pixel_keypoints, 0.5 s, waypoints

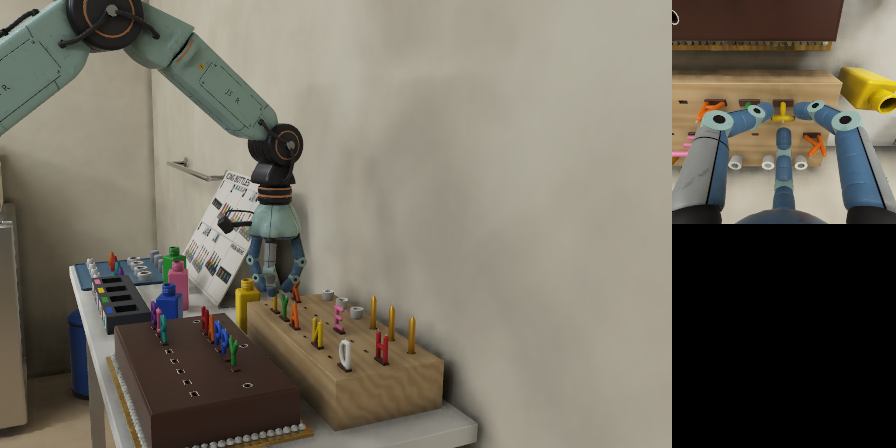R -111 110 1149, -2 99 17, 7 -17 98, 26, tips 0 -21 147, 18 10 146, -19 10 147. Base. Camera 433, 2 -98 -17

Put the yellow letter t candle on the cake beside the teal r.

R438506502437607510439601494t500510500i493497500m509495500 B500500500
